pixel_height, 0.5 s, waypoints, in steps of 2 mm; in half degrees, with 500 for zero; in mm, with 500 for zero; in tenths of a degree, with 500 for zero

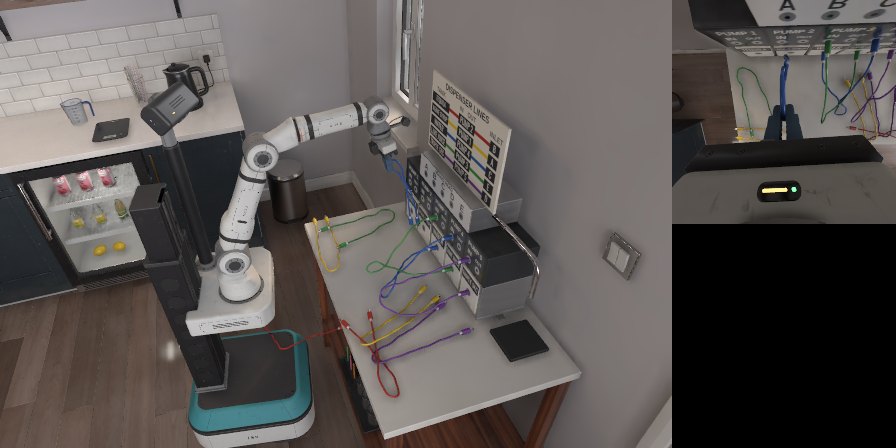R 128 860 1367, 20 98 8, 34 1 -94, 5. Base. Camera 1997, -4 63 78, 100 6 0

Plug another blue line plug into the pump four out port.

R355212490493510520495 B500500500
